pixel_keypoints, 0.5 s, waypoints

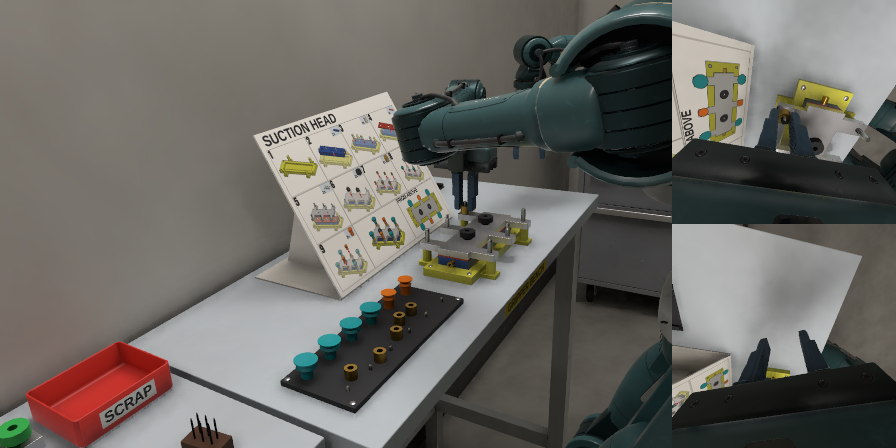R 409 -151 1298, 8 94 35, 98 0 -21, 41. L 253 -40 1199, 8 93 35, 82 14 -55, 16. Base. Camera 468, -8 -93 -35

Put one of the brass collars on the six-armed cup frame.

R692307500675393500705392500 L627379500639471497616466503 B500500500
